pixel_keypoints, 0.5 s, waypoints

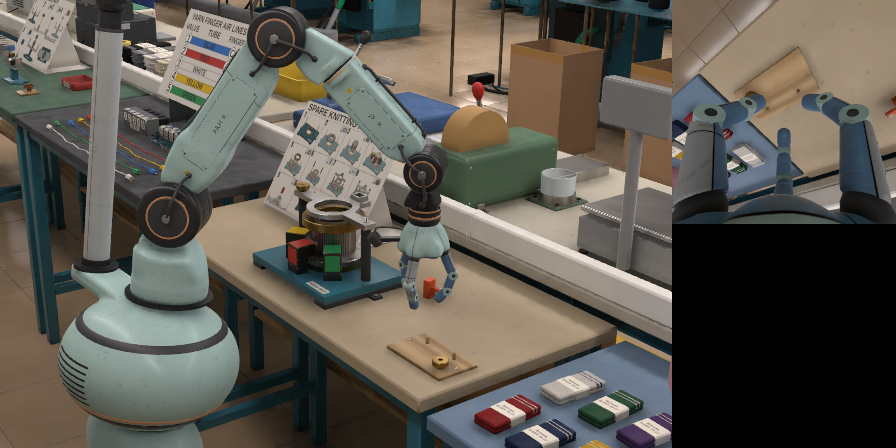R 160 134 1942, 0 93 37, 48 -32 82, 48, tips 0 -32 146, 28 16 147, -27 16 146. Base. Camera 937, 0 -94 -35

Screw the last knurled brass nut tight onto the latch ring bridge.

R605590482599691480606667483t500500500i500500500m500500500
